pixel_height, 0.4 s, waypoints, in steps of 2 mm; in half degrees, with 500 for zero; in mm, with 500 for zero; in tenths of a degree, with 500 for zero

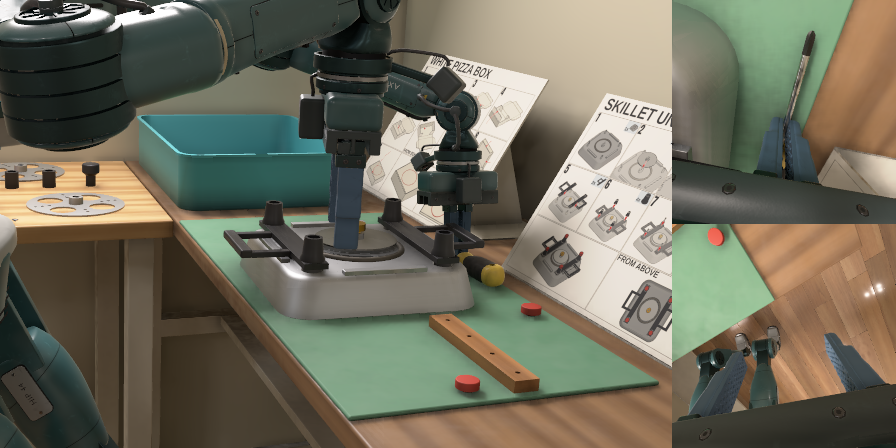R 19 235 908, -1 100 0, 6 0 -100, 80. L 203 417 1464, 6 99 -15, 93 0 36, 5. Base. Camera 1241, 1 25 97, 100 -6 0

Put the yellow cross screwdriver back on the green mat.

R342221503 L456253411500500500517 B500500500
